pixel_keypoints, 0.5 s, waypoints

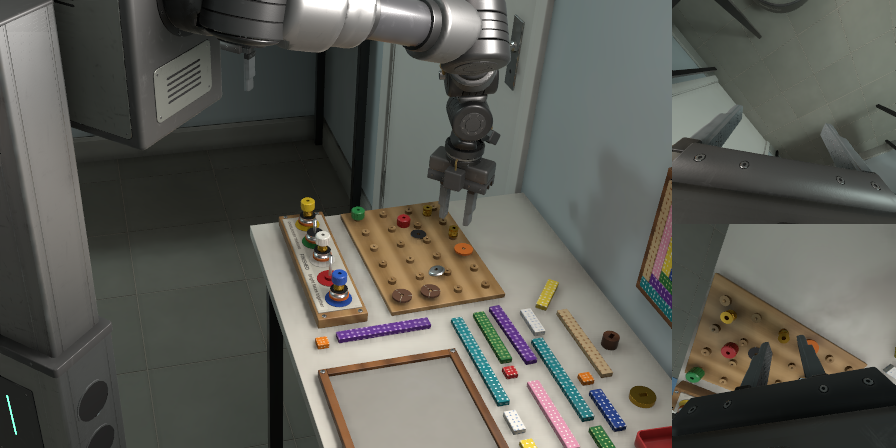R 221 -18 1707, -4 82 57, 87 30 -38, 36. L -231 -302 1904, -4 82 57, -88 -30 37, 110. Camera 1010, 3 -82 -57

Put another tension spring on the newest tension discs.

R623422510605498509628509511 L386198500
